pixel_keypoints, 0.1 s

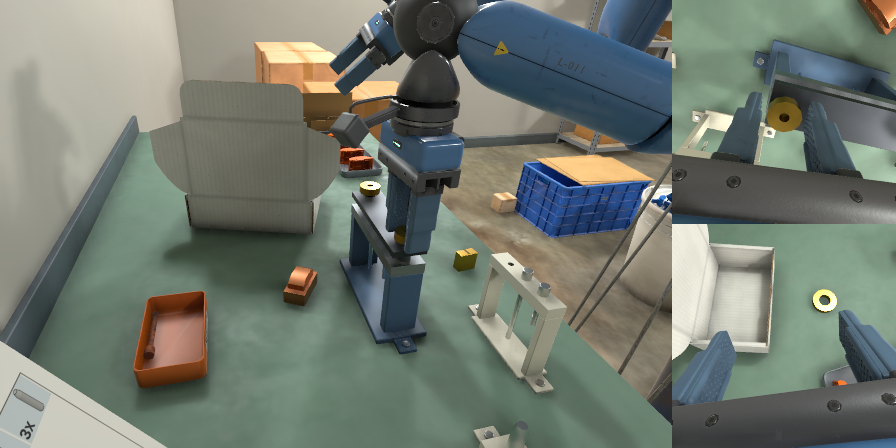R 9 -281 805, -74 56 36, -10 -63 77, 94. L 84 8 500, -3 87 49, -32 -47 82, 39. Base. Camera 399, 3 -87 -49

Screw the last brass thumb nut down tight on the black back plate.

R554208500 L583359502550495489591523516
